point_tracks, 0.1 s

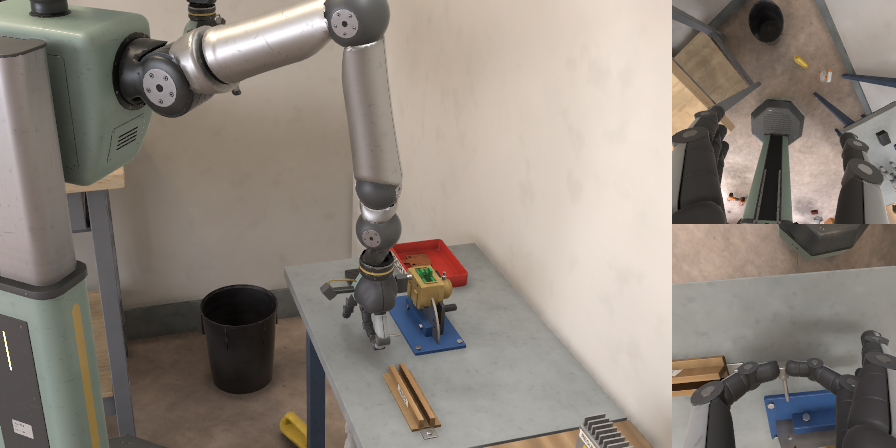R 66 210 1535, -2 87 50, -26 -49 83, 4, tips 0 -14 128, 23 89 140, 0 9 129, -23 90 139. L -291 -315 1908, -1 89 46, 92 19 -35, 126, tips 0 76 145, 23 -74 147, 0 -74 147, -23 -74 147. Base. Camera 912, 1 -89 -46
0: (374.5, 284.0, 1.476)
1: (373.3, 343.3, 1.525)
2: (369.3, 335.2, 1.546)
3: (0.000, -0.014, 0.128)
4: (0.023, 0.089, 0.140)
5: (0.000, 0.009, 0.129)
6: (-0.023, 0.090, 0.139)
10: (202.2, 29.6, 1.853)
11: (233.8, 87.2, 1.882)
12: (177.5, 78.4, 1.933)
13: (0.000, 0.076, 0.145)
14: (0.023, -0.074, 0.147)
15: (0.000, -0.074, 0.147)
16: (-0.023, -0.074, 0.147)
base: (0.000, 0.000, 0.000)

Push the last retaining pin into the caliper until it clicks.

0: (377.9, 276.0, 1.466)
1: (373.9, 331.8, 1.527)
2: (370.6, 324.5, 1.543)
3: (0.000, -0.003, 0.121)
4: (0.023, 0.084, 0.143)
5: (0.000, -0.007, 0.119)
6: (-0.023, 0.086, 0.141)
